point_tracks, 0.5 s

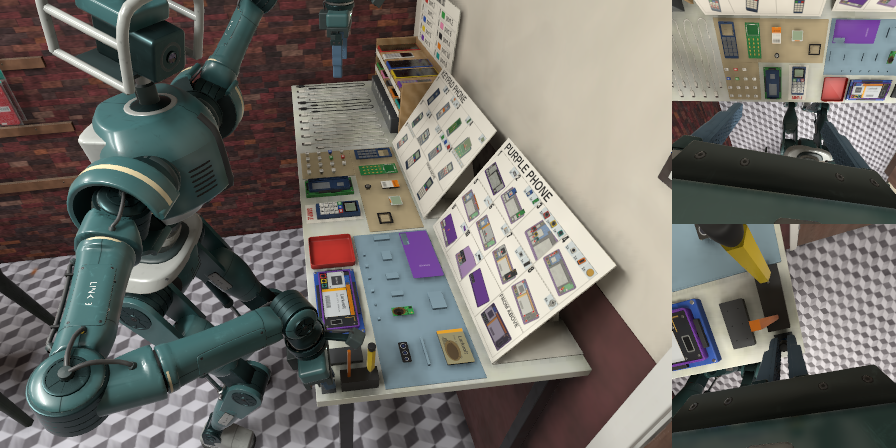R -14 291 811, 26 72 65, 11 65 -76, 11. L 10 -385 1025, 2 76 65, -11 65 -75, 110. Base. Camera 776, -2 -76 -65
0: (308.8, 343.4, 0.733)
1: (326.9, 370.1, 0.822)
2: (328.4, 385.1, 0.799)
10: (338.7, 6.6, 0.947)
11: (336.5, 71.8, 0.976)
12: (342.0, 51.8, 1.074)
base: (0.000, 0.000, 0.000)

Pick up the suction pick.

0: (311.0, 302.7, 0.765)
1: (328.4, 335.0, 0.850)
2: (329.4, 343.6, 0.835)
10: (338.7, 6.7, 0.947)
11: (336.5, 71.9, 0.976)
12: (341.9, 51.9, 1.074)
